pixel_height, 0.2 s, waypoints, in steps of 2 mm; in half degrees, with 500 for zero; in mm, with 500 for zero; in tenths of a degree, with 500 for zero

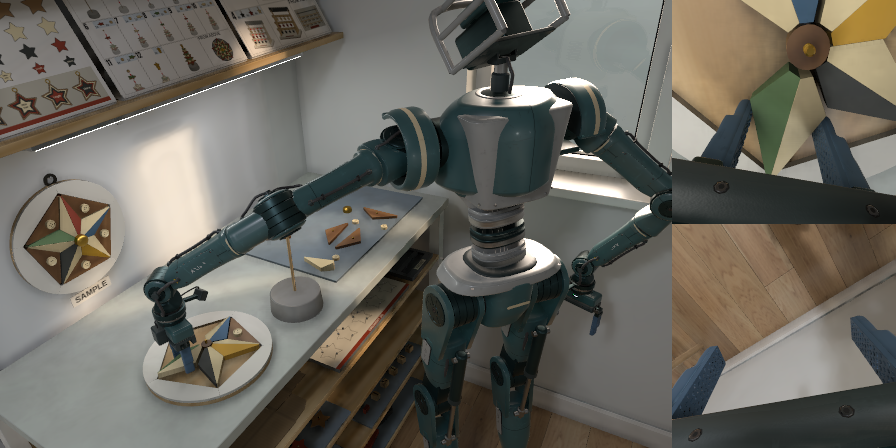R 645 1070 1234, -2 100 0, -61 -1 79, 110. L -412 811 882, 0 100 -1, 64 -1 -77, 53. Base. Camera 1700, -4 48 88, 100 8 0

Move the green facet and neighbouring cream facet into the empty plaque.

R573320315 L183360443500500500494 B500500500
